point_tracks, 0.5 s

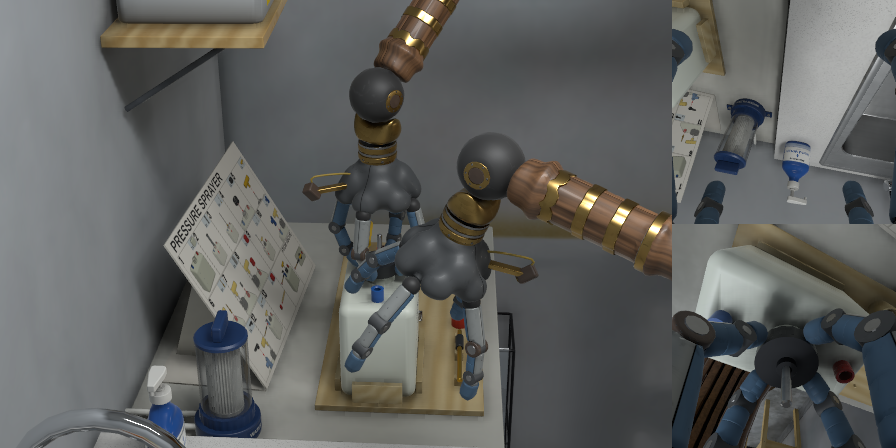R 70 59 1796, 3 89 46, 43 -42 80, 54, tips 0 -34 179, 37 0 178, 0 40 178, -37 1 178. L 99 147 1503, -31 77 56, 67 59 -45, 195, tips 0 110 179, 110 0 179, 0 -110 179, -110 0 179. Base. Camera 1084, -3 -89 -45
0: (377.3, 192.2, 1.742)
1: (369.1, 270.3, 1.767)
2: (387.4, 249.4, 1.826)
3: (0.000, -0.034, 0.179)
4: (0.037, 0.000, 0.178)
5: (0.000, 0.040, 0.178)
6: (-0.037, 0.001, 0.178)
10: (441.3, 266.0, 1.436)
11: (466.9, 385.7, 1.455)
12: (354.6, 283.2, 1.551)
13: (0.000, 0.110, 0.179)
14: (0.110, 0.000, 0.179)
15: (0.000, -0.110, 0.179)
16: (-0.110, 0.000, 0.179)
base: (0.000, 0.000, 0.000)

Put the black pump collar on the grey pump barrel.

0: (377.9, 190.5, 1.741)
1: (387.4, 271.2, 1.757)
2: (370.8, 245.1, 1.835)
3: (0.000, -0.043, 0.179)
4: (0.043, 0.000, 0.178)
5: (0.000, 0.046, 0.179)
6: (-0.043, 0.000, 0.179)
10: (441.4, 266.0, 1.436)
11: (466.9, 385.6, 1.455)
12: (354.6, 283.2, 1.551)
